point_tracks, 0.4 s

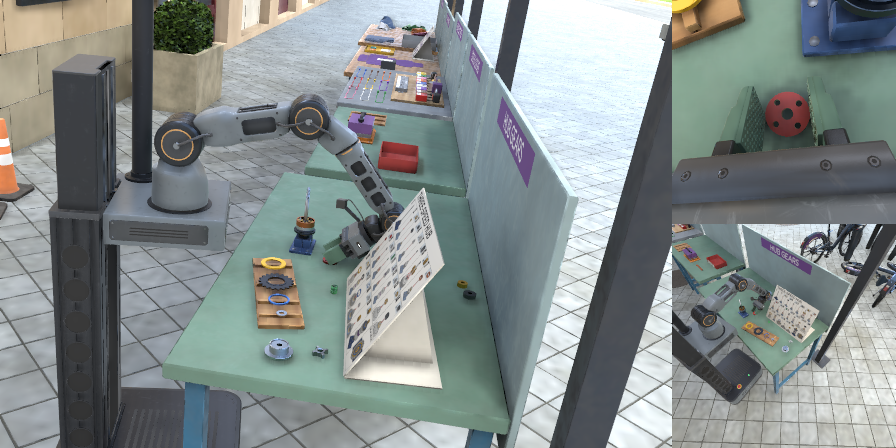R -15 76 1796, -85 48 22, 2 -38 93, 40. Base. Camera 1617, 11 -92 -37
0: (369.0, 230.4, 1.770)
1: (329.0, 257.0, 1.768)
2: (329.8, 247.4, 1.824)
base: (0.000, 0.000, 0.000)

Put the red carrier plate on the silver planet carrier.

0: (369.5, 227.5, 1.767)
1: (329.5, 253.8, 1.767)
2: (330.2, 245.0, 1.818)
